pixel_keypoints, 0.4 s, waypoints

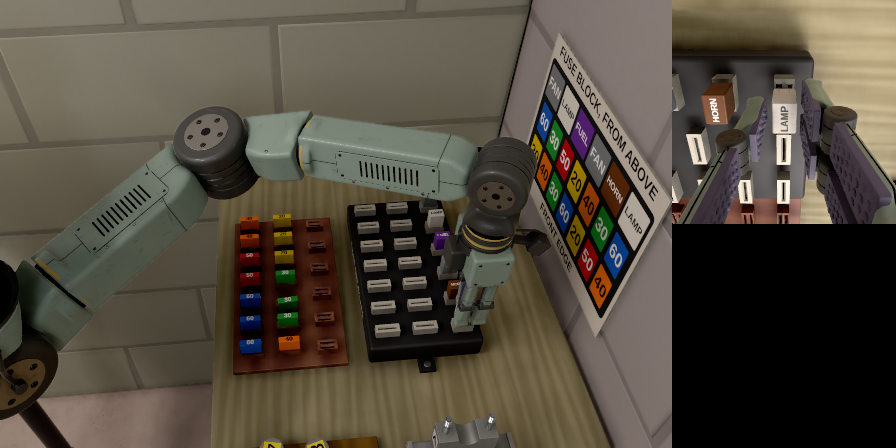R 187 115 895, -1 69 73, 10 72 -68, 24. Base. Camera 823, 1 -69 -73

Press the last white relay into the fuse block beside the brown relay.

R647533487629608480632625498
